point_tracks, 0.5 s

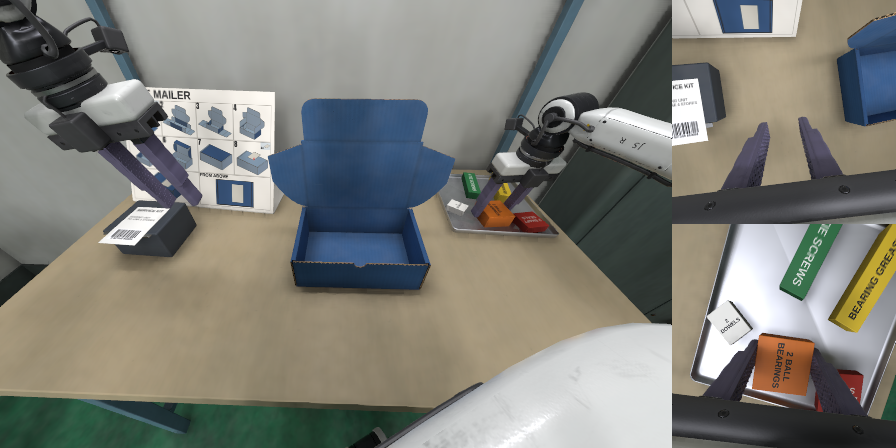R 405 -36 627, -1 61 79, 100 -5 5, 66. L -261 -44 399, 18 61 77, 98 -8 -16, 40. Base. Head -25 42. Camera 418, 0 -74 -67
0: (517.7, 173.7, 0.532)
1: (473.8, 210.1, 0.624)
2: (505.3, 208.5, 0.629)
10: (114.8, 131.4, 0.306)
11: (194.8, 194.6, 0.394)
12: (163.1, 198.3, 0.404)
base: (0.000, 0.000, 0.000)
head: (-0.442, 0.735)

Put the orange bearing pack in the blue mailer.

0: (542.7, 128.4, 0.458)
1: (490.9, 177.3, 0.550)
2: (522.3, 175.9, 0.554)
10: (114.6, 131.4, 0.306)
11: (194.7, 194.6, 0.394)
12: (162.9, 198.3, 0.404)
head: (-0.440, 0.735)
